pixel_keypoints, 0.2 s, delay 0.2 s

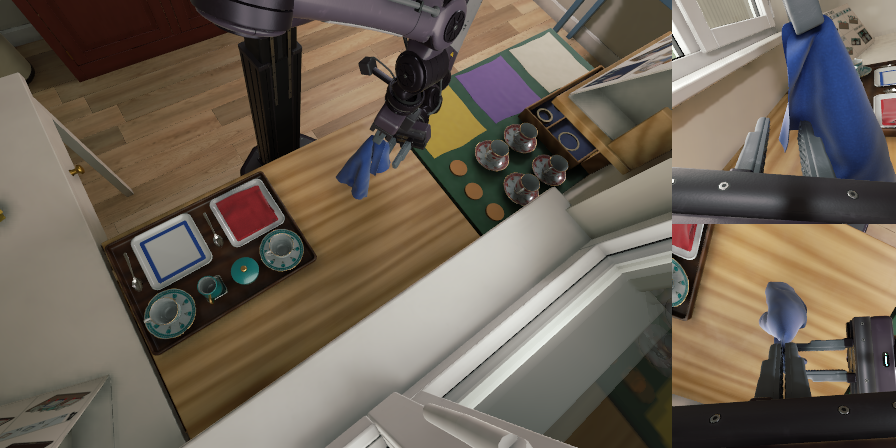R 97 -196 717, -20 29 94, 49 -79 35, 2. L 134 -158 799, -52 81 -27, -81 -36 46, 27. Base. Camera 886, 12 -35 -93

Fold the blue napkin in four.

R563317500539376498545361502 L573353500548404492554407508 B500500500
